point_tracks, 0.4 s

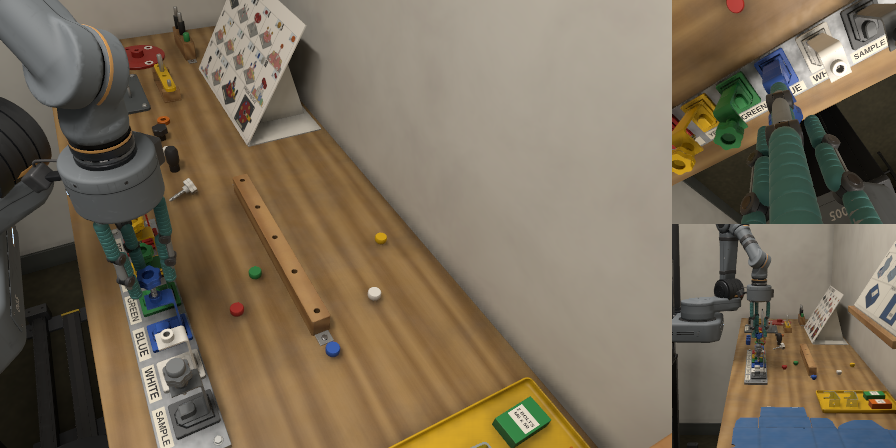R -255 68 666, -4 73 69, 64 54 -54, 41. Base. Camera 672, 4 -73 -69
0: (123.7, 206.5, 0.584)
1: (136.8, 259.8, 0.682)
2: (156.4, 286.6, 0.650)
base: (0.000, 0.000, 0.000)

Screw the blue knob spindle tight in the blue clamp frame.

0: (124.4, 206.9, 0.583)
1: (130.4, 270.3, 0.668)
2: (163.6, 276.2, 0.663)
